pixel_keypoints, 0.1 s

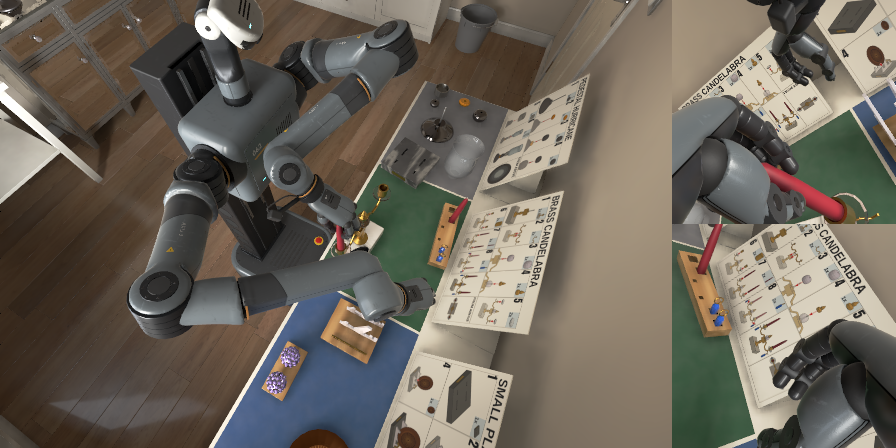R 171 181 775, 0 45 89, 96 -26 13, 38, tips 17 20 123, 26 74 125, 6 74 125, -13 40 66. L 8 15 776, 8 43 90, -94 -26 21, 14, tips 17 -31 123, 25 -62 124, 6 -61 125, -14 -43 56. Base. Camera 996, 0 -45 -89

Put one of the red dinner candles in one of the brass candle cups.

Rt500500500i500500500m500500500r500500500 L498472500494504501511512499t500504500i500496500m500494500r500501505
